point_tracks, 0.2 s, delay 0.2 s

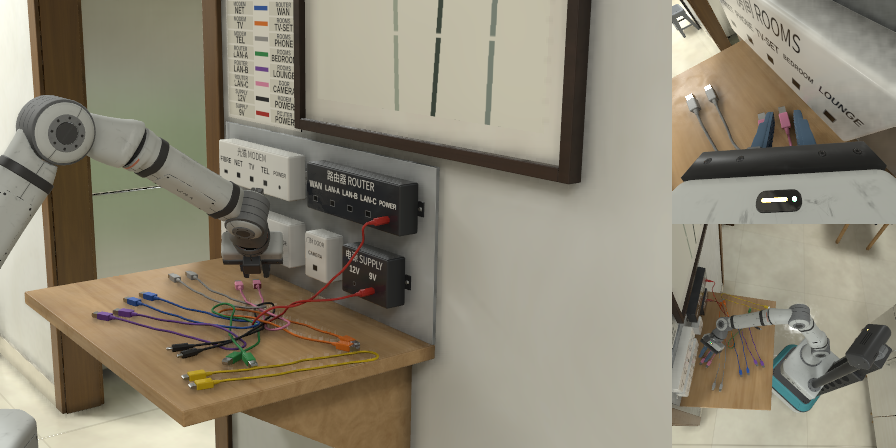R -154 91 1904, 0 48 88, 100 -1 1, 27. Base. Camera 564, 0 -97 -23
0: (250.8, 241.1, 1.799)
1: (243.2, 269.8, 1.904)
2: (267.5, 269.6, 1.904)
base: (0.000, 0.000, 0.000)

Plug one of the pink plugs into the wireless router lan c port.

0: (250.7, 250.9, 1.806)
1: (243.2, 278.5, 1.912)
2: (267.5, 278.4, 1.912)
